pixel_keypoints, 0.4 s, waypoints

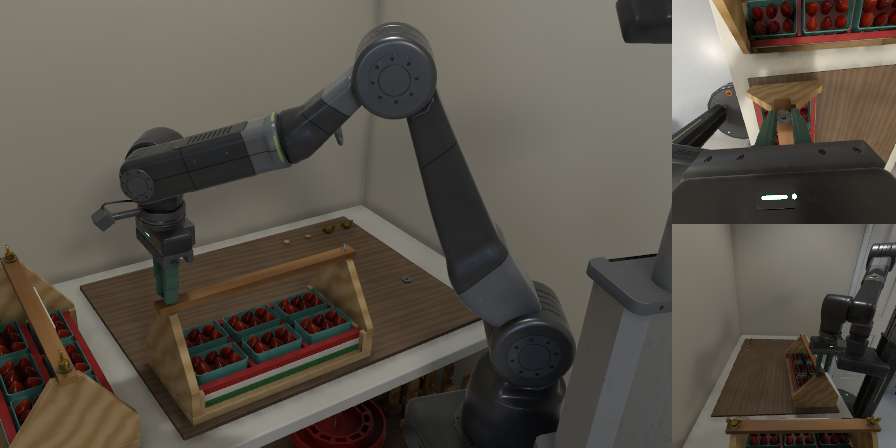R -265 105 1137, -5 89 45, -57 -40 72, 21. Base. Camera 834, 5 -89 -45

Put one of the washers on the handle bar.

R328505504340618499325594508
